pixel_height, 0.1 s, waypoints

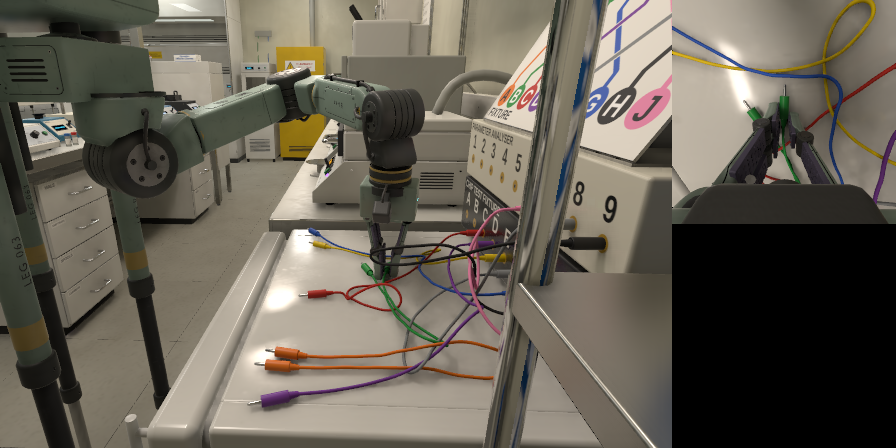R 86 290 614, 2 100 9, 96 0 -27, 10. Base. Camera 309, 0 33 94, 100 0 0

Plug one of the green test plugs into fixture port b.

R389241050501500500490 B500500500
